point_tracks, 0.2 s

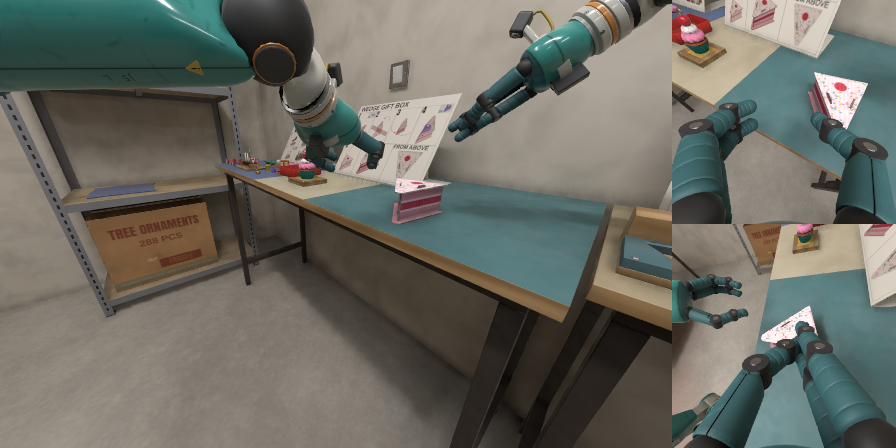R 212 -169 371, -65 44 62, 66 -9 75, 0, tips 0 18 141, 12 21 158, -12 19 157. L 25 -111 401, 34 19 92, 92 15 -37, 60, tips 0 39 145, 12 -38 146, -12 -38 147. Base. Head -12 22. Camera 158, 0 -93 -37
0: (553.9, 55.9, 0.296)
1: (461.4, 119.6, 0.364)
2: (464.2, 122.7, 0.379)
3: (0.000, 0.018, 0.141)
4: (0.012, 0.021, 0.158)
5: (-0.012, 0.019, 0.157)
10: (322.9, 119.4, 0.291)
11: (370.7, 161.9, 0.387)
12: (328.9, 159.8, 0.416)
13: (0.000, 0.039, 0.145)
14: (0.012, -0.038, 0.146)
15: (-0.012, -0.038, 0.147)
base: (0.000, 0.000, 0.000)
head: (-0.209, 0.383)

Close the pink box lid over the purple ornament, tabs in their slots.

done
